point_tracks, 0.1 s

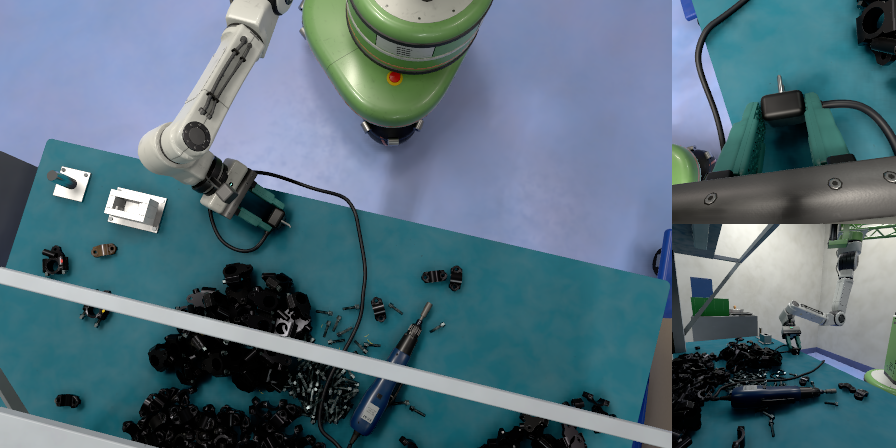R -124 -18 1003, 68 47 57, -49 86 -12, 37. Camera 1768, -2 -15 -99
0: (217.2, 180.6, 0.934)
1: (276.4, 200.1, 1.006)
2: (260.9, 226.5, 0.999)

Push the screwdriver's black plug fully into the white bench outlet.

0: (217.3, 180.6, 0.935)
1: (274.8, 202.9, 1.006)
2: (262.5, 223.8, 1.000)
